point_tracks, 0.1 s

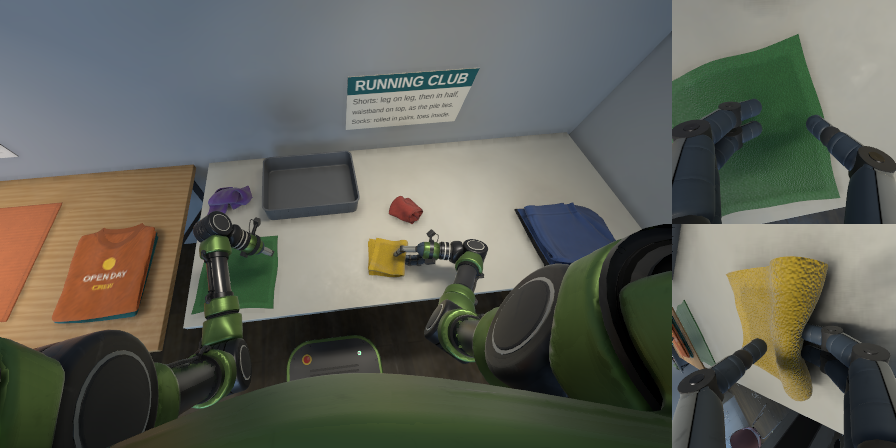R 242 121 959, -65 25 72, 74 45 50, 32, tips 0 -25 145, 12 24 147, -12 24 147. L -270 89 913, -3 24 97, 94 34 -6, 42, tips 0 30 145, 12 -29 147, -12 -29 146. Base. Camera 1740, 0 -48 -87
0: (430.3, 250.1, 0.872)
1: (396.3, 253.0, 0.946)
2: (404.9, 258.5, 0.972)
3: (0.000, -0.025, 0.145)
4: (0.012, 0.024, 0.147)
5: (-0.012, 0.024, 0.147)
10: (247.8, 242.7, 0.796)
11: (266.1, 251.5, 0.911)
12: (249.8, 245.4, 0.914)
13: (0.000, 0.030, 0.145)
14: (0.012, -0.029, 0.147)
15: (-0.012, -0.029, 0.146)
base: (0.000, 0.000, 0.000)

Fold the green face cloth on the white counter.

0: (432.3, 249.0, 0.864)
1: (397.8, 252.3, 0.938)
2: (407.9, 258.4, 0.966)
3: (0.000, -0.028, 0.146)
4: (0.012, 0.028, 0.147)
5: (-0.012, 0.027, 0.147)
10: (247.7, 242.7, 0.796)
11: (266.1, 251.5, 0.911)
12: (249.7, 245.4, 0.914)
13: (0.000, 0.031, 0.146)
14: (0.012, -0.028, 0.146)
15: (-0.012, -0.028, 0.146)
